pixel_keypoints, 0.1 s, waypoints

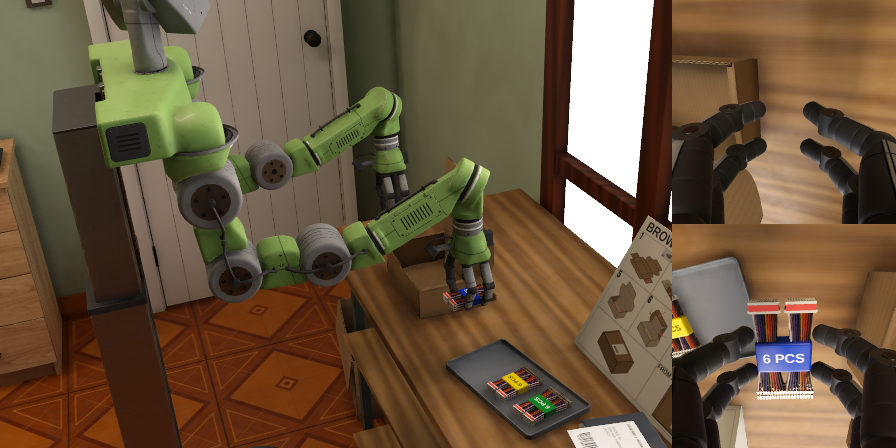R 271 143 1711, 9 88 46, -31 -41 86, 48, tips 18 -32 146, 18 32 146, -18 32 146, -18 -32 146. L 143 -42 2065, 13 95 27, -23 -24 94, 30, tips 19 23 146, 18 -23 147, -18 -23 147, -18 23 146. Base. Camera 1842, -8 -88 -46

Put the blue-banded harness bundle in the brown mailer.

R616499537622583540612565532t500512497i500482496m500481495r500520495 L551403500553470500560477500t500499500i500500499m500500499r500500500 B499501500
